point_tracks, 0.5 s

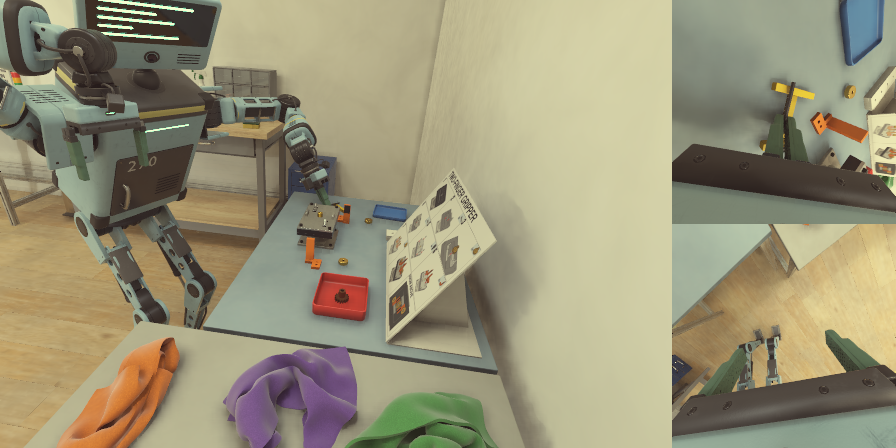R -444 -116 699, -6 89 44, -50 36 -79, 110. L -35 -74 1282, 42 90 14, 51 -10 -85, 4. Base. Camera 531, 7 -89 -45
0: (100.2, 102.9, 0.646)
1: (144.4, 158.5, 0.751)
2: (79.5, 173.3, 0.648)
10: (311.6, 173.1, 1.265)
11: (327.2, 202.4, 1.272)
12: (324.0, 203.4, 1.293)
base: (0.000, 0.000, 0.000)

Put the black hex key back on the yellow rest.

0: (100.2, 102.8, 0.646)
1: (144.3, 158.5, 0.751)
2: (79.5, 173.2, 0.648)
10: (311.6, 174.2, 1.267)
11: (327.0, 203.5, 1.276)
12: (324.3, 204.3, 1.293)
